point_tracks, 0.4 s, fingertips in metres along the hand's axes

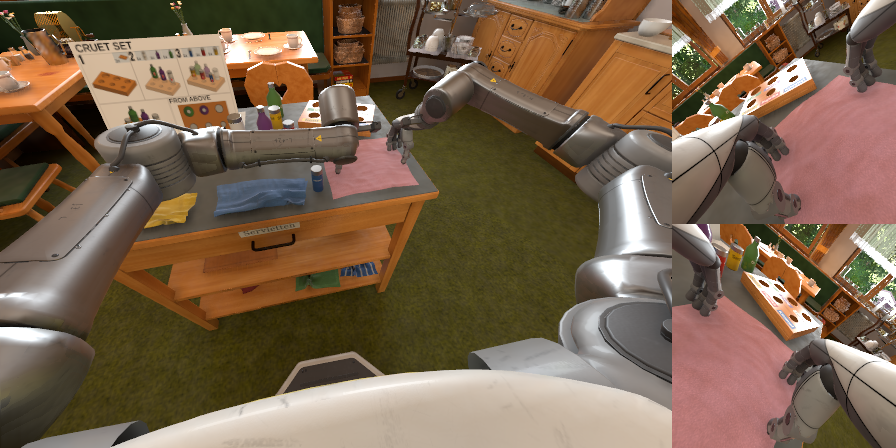R 195 -226 711, 0 62 79, -29 -75 59, 58, tips 13 14 134, 25 88 136, 6 88 136, -11 88 131. L 4 -191 683, 0 61 79, 15 78 -61, 57, tips 13 -14 134, 25 -88 136, 6 -88 135, -11 -89 131. Base. Camera 1255, 0 -62 -79
0: (405.5, 114.0, 0.616)
1: (402.1, 159.0, 0.688)
2: (390.9, 145.2, 0.734)
3 thumb: (0.013, 0.014, 0.134)
4 index: (0.025, 0.088, 0.136)
5 middle: (0.006, 0.088, 0.136)
6 ring: (-0.011, 0.088, 0.131)
10: (336.6, 122.4, 0.589)
11: (338.3, 168.5, 0.660)
12: (334.3, 153.0, 0.707)
13 thumb: (0.013, -0.014, 0.134)
14 index: (0.025, -0.088, 0.136)
15 middle: (0.006, -0.088, 0.135)
16 ring: (-0.011, -0.089, 0.131)
base: (0.000, 0.000, 0.000)

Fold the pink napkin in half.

0: (405.0, 115.7, 0.620)
1: (401.2, 160.2, 0.692)
2: (390.1, 146.2, 0.737)
3 thumb: (0.012, 0.014, 0.134)
5 middle: (0.006, 0.087, 0.135)
10: (336.0, 124.1, 0.592)
11: (337.7, 169.8, 0.663)
12: (333.8, 154.3, 0.710)
13 thumb: (0.012, -0.014, 0.134)
15 middle: (0.006, -0.087, 0.135)
